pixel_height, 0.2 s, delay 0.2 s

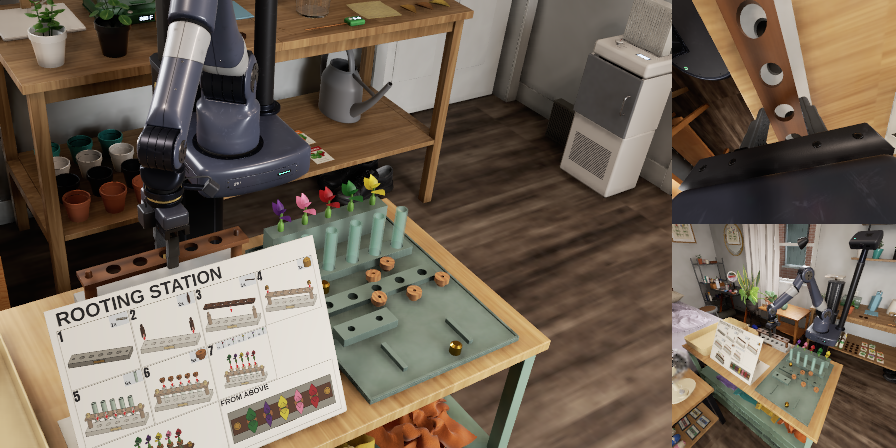R -236 926 1181, 0 100 -1, 54 -1 -84, 45. Base. Camera 1019, 5 58 82, 100 -8 0

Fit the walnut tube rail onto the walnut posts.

R166253093500500500515
